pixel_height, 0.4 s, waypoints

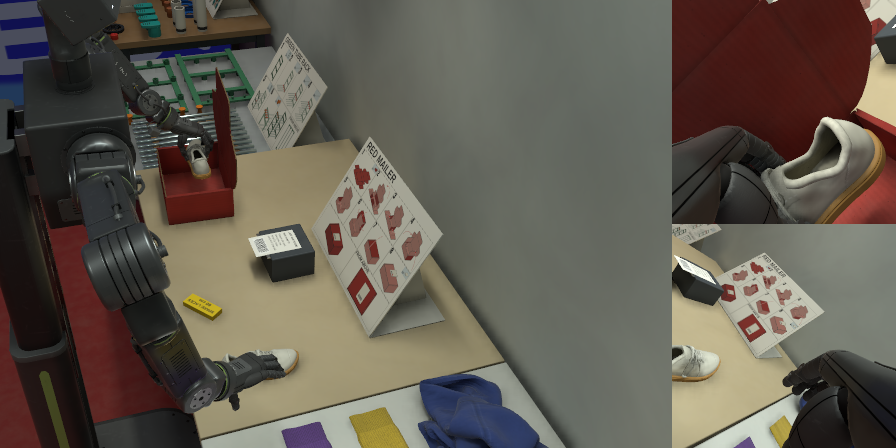R -111 1069 924, 21 95 23, 63 -31 71, 80, tips 13 -7 104, 17 86 105, 3 86 105, -10 86 102, -23 85 87. L -335 1103 1757, 13 99 3, -96 14 -24, 39, tips 13 -12 105, 17 -61 105, 3 -65 105, -10 -66 102, -23 -60 92. Base. Camera 1241, 2 60 80, 100 -4 0

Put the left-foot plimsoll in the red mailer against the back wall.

R253385172500500500499t500500500m500499500r500500500l500500500 L199152135501495500485t501471492i500518495m500508498r500503500l500500500 B500500500
